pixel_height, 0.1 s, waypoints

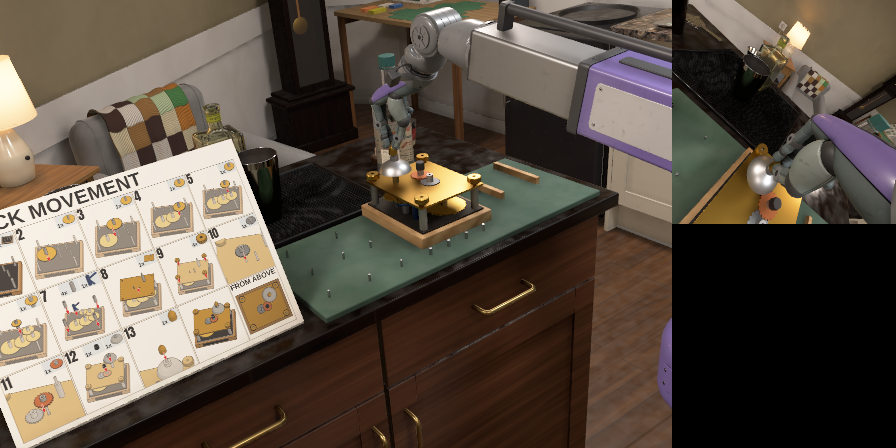R 50 432 1165, 0 100 0, -62 0 79, 1, tips 16 39 121, 23 55 121, 6 56 122, -8 30 73, -17 31 65. Base. Camera 599, -5 45 89, 99 12 0

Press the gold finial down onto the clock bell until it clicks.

R391143161499499501499t500504499i500499500m500496499r500500499l501500501 B500499500
